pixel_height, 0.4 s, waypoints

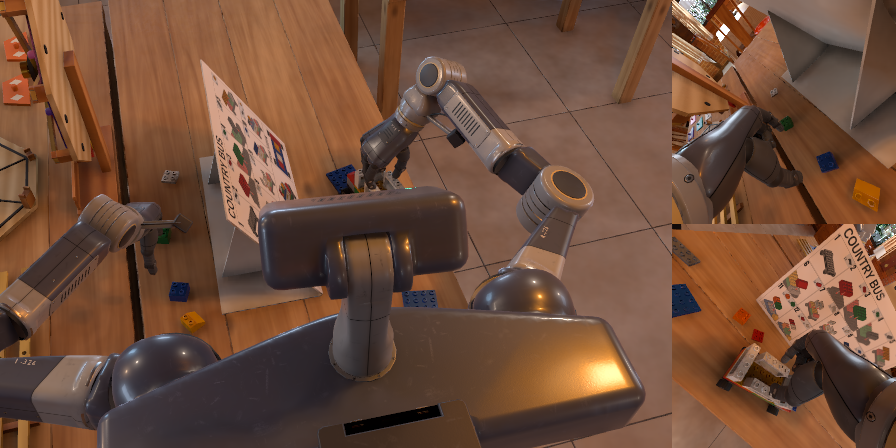R 91 1004 950, 1 99 15, -88 8 -47, 22, tips 15 21 124, 15 73 126, 6 43 75, -10 40 66, -22 39 60. L -329 1018 791, 0 100 0, 3 0 -100, 48, tips 15 -3 124, 15 -90 125, 6 -43 74, -10 -40 66, -21 -39 59. Base. Camera 1129, 0 77 64, 100 0 0

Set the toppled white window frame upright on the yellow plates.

R377182120493501505493t500504500i500496500m500501500r500500500l501500499 L155247112500500500501t500500500i500500500m500500499r500500500l501500499 B500500500
